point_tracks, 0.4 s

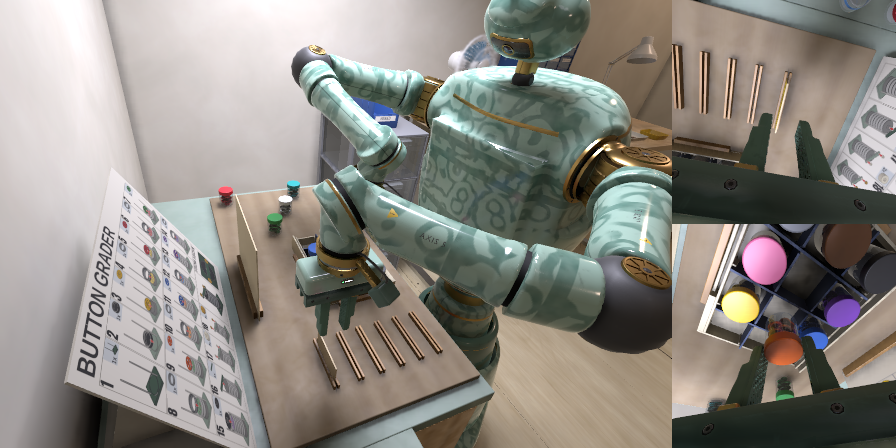R 9 10 796, -37 71 61, -37 49 -79, 37. L -4 150 541, -9 83 55, -92 15 -37, 26. Base. Camera 552, 9 -83 -55
0: (361.2, 186.0, 0.724)
1: (343.6, 221.3, 0.819)
2: (334.4, 233.9, 0.774)
10: (339.9, 260.6, 0.475)
11: (318.2, 325.8, 0.533)
12: (346.0, 318.3, 0.549)
base: (0.000, 0.000, 0.000)

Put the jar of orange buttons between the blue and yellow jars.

0: (358.7, 198.9, 0.741)
1: (341.8, 232.5, 0.835)
2: (333.0, 244.9, 0.792)
10: (339.9, 260.6, 0.475)
11: (318.2, 325.7, 0.533)
12: (346.0, 318.2, 0.550)
